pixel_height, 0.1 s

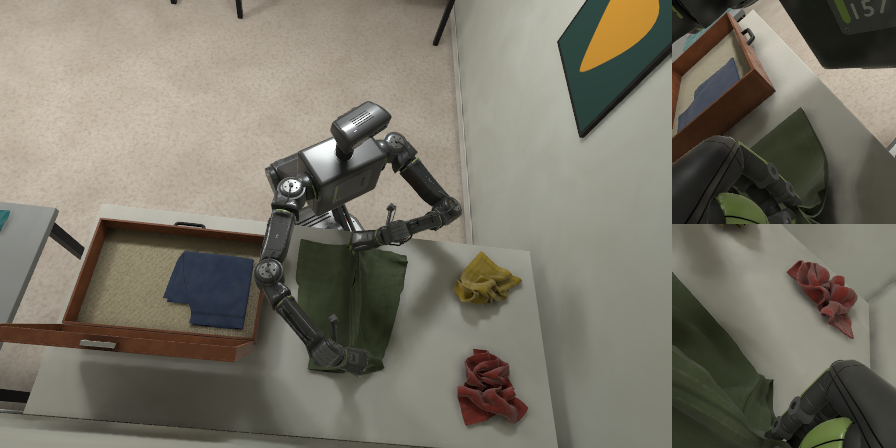R 197 1408 190, 0 100 0, 100 0 -7, 0, tips 15 37 125, 21 51 126, 1 50 126, -13 47 121, -27 49 110. L 224 1402 596, 0 100 0, 100 0 -8, 0, tips 14 -49 121, 22 -59 127, 4 -55 125, -13 -49 122, -27 -51 109. Base. Camera 1516, 9 90 44, 99 -10 0

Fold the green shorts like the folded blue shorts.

R352357134t505537481i498479490m503490494r500500500l500500500 L357242139500500500500t505477487i497524489m501509496r500500500l500500500 B500500500
